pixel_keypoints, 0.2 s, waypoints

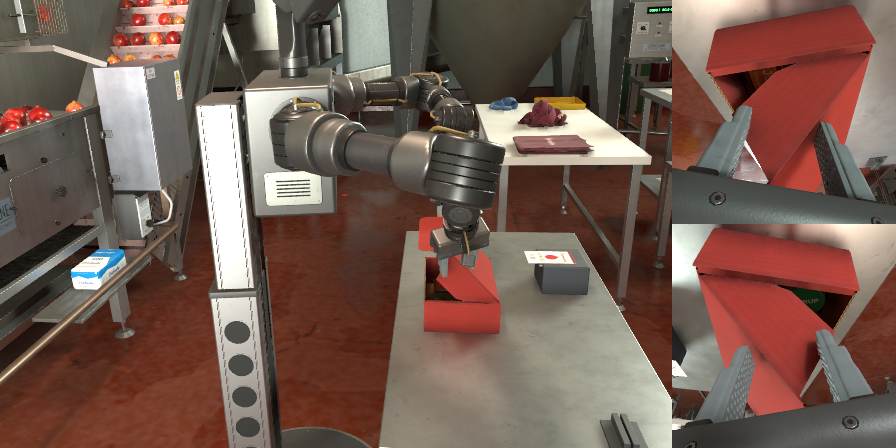R 261 91 1326, 10 65 75, -96 27 -10, 52. L 297 14 1555, -3 99 -17, 86 -6 -51, 53. Base. Camera 705, -4 -94 -34

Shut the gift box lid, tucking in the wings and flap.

R625478491639530490601542489 L615438500628506501603508499 B500500500
